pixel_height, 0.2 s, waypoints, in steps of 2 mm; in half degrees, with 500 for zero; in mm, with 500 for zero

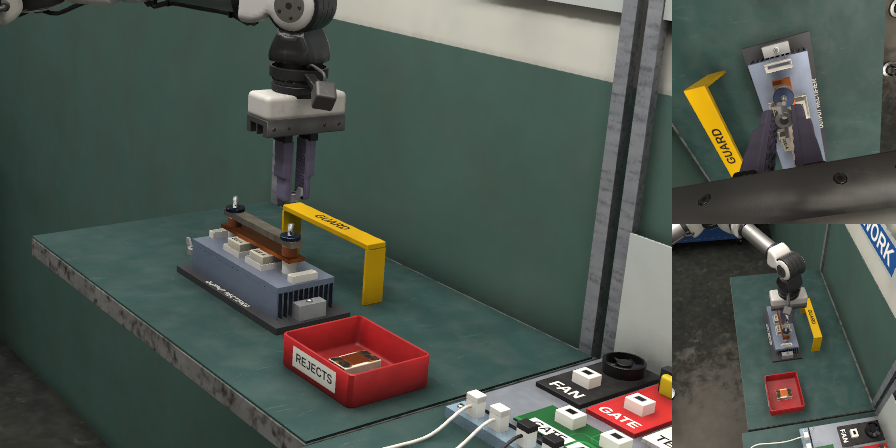R -32 370 1310, -1 100 0, -82 0 -58, 16. Camera 1310, 2 30 95, 100 -5 0

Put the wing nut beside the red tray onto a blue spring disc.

R292208458500500500484
